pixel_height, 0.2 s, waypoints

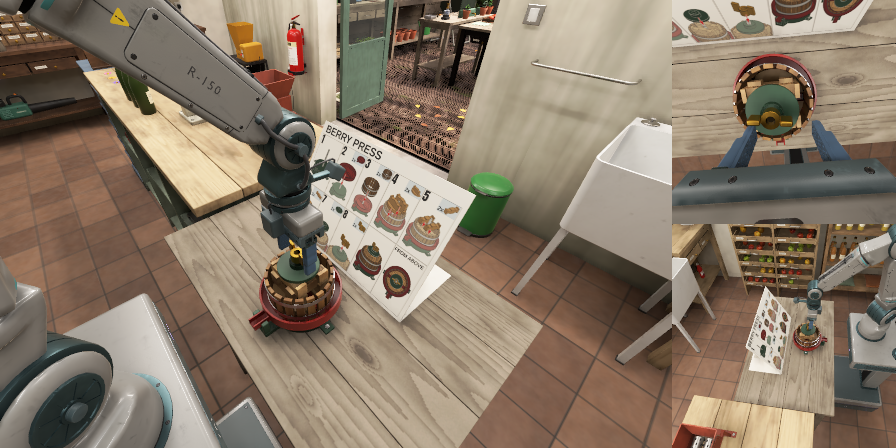R -71 402 364, 0 100 -1, 66 0 -75, 70. Base. Camera 582, 0 67 74, 100 0 0

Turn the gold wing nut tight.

R307247180500492500501 B500500500
